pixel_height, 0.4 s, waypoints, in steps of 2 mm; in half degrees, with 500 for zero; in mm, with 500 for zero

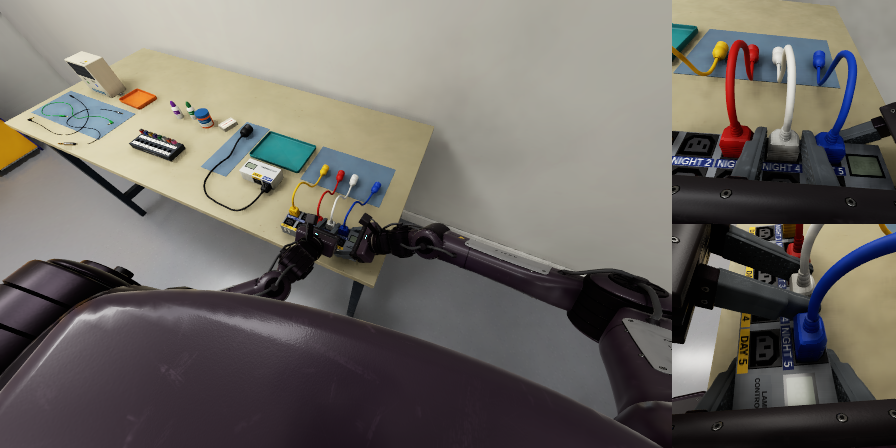R 25 663 327, -68 66 31, 41 0 91, 75. L -16 618 366, 36 50 79, 91 0 -42, 33. Camera 1485, 0 86 51, 100 0 0

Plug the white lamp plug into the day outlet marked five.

R343243408500501500490 L330224433500500500467
